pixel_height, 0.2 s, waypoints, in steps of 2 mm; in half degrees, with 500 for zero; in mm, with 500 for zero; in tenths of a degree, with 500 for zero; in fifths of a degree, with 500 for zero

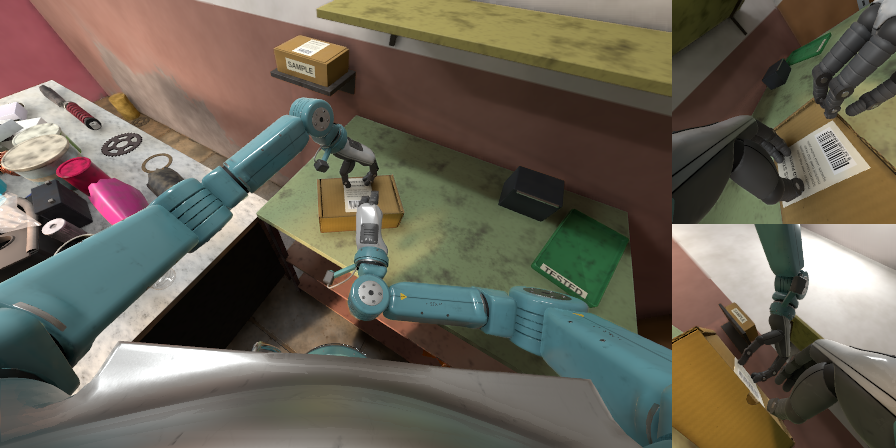R 84 435 321, 24 59 77, -4 -79 61, 21, tips 14 28 124, 21 64 125, 4 64 125. L 58 450 426, 1 100 1, -97 1 -24, 36, tips 16 -22 124, 21 -73 125, 4 -73 125. Base. Head 4 57. Camera 1340, 0 84 54, 100 0 0

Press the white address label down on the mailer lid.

R406206455499500500501t501500500i499500500m500499500 L356182448499500501502t499500500i500500500m500496502 B500500500 E499500
